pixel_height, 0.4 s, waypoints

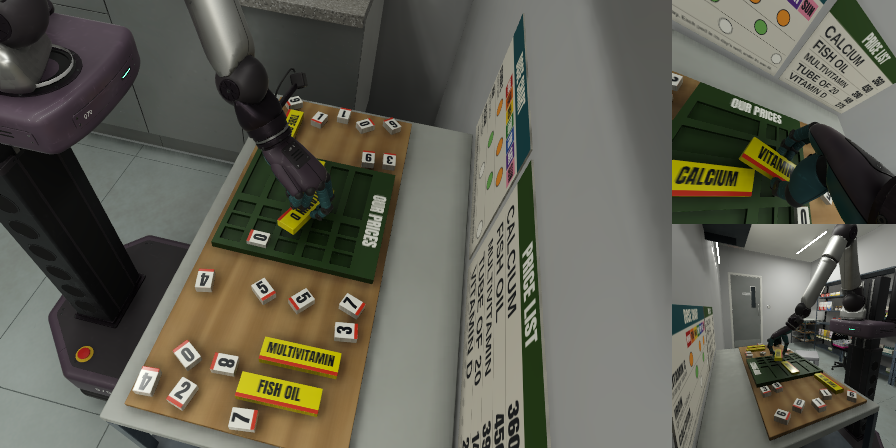R -10 608 511, -1 100 0, 82 0 -58, 31, tips 15 24 124, 23 70 125, 6 70 124, -10 43 56, -22 42 51. Base. Camera 682, 6 79 61, 100 -7 0

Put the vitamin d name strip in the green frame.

R332176066500458500486t501518496i499491498m500491497r500500500l501499501 B500500500
